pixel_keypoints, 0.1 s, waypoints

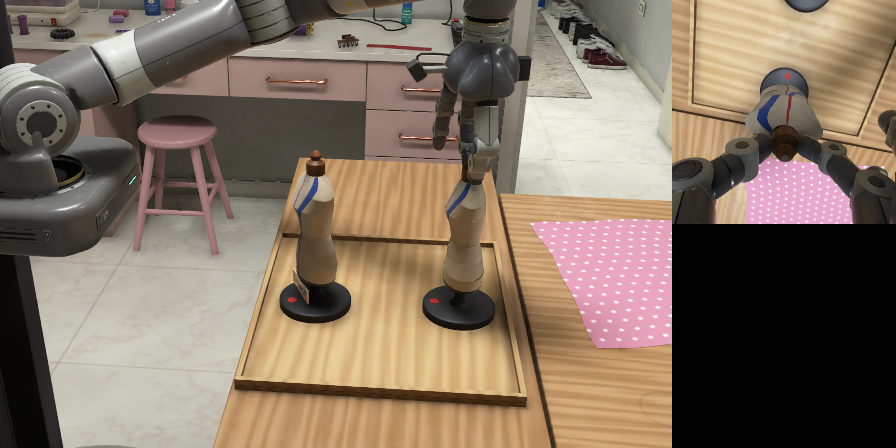R 194 -87 1184, -1 89 46, -8 -46 88, 21, tips 0 -22 175, 30 94 176, 0 22 178, -30 95 176. Camera 722, 1 -89 -46

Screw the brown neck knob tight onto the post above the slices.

R643287500637413506633402495t500507498m500489496r500500500
